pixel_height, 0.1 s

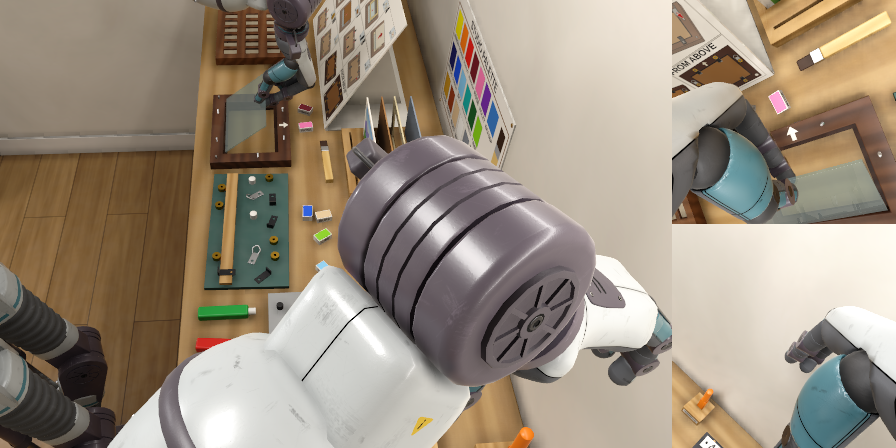R 164 447 233, 0 100 0, 94 0 34, 119, tips 21 -14 152, 30 130 154, 6 130 155. L -113 892 1087, -68 73 -3, -68 -64 -35, 0, tips 21 -49 152, 25 -65 155, 8 -56 79. Base. Camera 988, 3 76 64, 100 -4 0

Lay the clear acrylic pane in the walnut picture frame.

R532376541 L264099094500500500501t505470487i506530484m500501501 B500500500
